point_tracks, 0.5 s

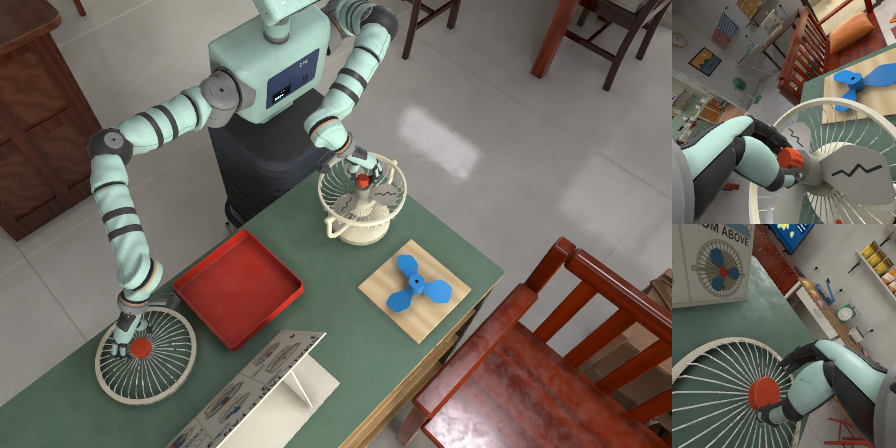R -448 269 1167, -1 53 85, -54 71 -44, 58, tips 13 4 105, 18 75 106, 3 75 106. L 68 -111 1298, -1 52 85, -100 -2 0, 24, tips 13 -21 104, 18 -58 105, 3 -58 105. Base. Camera 1230, 1 -53 -85
0: (118.4, 322.7, 1.065)
1: (149.2, 327.9, 1.185)
2: (124.5, 356.1, 1.150)
3: (0.013, 0.004, 0.105)
4: (0.018, 0.075, 0.106)
5: (0.003, 0.075, 0.106)
10: (364.9, 148.0, 1.195)
11: (353.4, 178.7, 1.298)
12: (370.8, 179.0, 1.298)
13: (0.013, -0.021, 0.104)
14: (0.018, -0.058, 0.105)
15: (0.003, -0.058, 0.105)
base: (0.000, 0.000, 0.000)

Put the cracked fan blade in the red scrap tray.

0: (118.2, 323.0, 1.066)
1: (147.4, 330.1, 1.183)
2: (126.2, 354.3, 1.153)
3: (0.013, 0.014, 0.105)
4: (0.017, 0.070, 0.106)
5: (0.003, 0.072, 0.105)
10: (364.8, 146.8, 1.191)
11: (356.1, 177.6, 1.294)
12: (367.9, 177.9, 1.294)
13: (0.014, -0.029, 0.102)
14: (0.018, -0.051, 0.104)
15: (0.004, -0.057, 0.104)
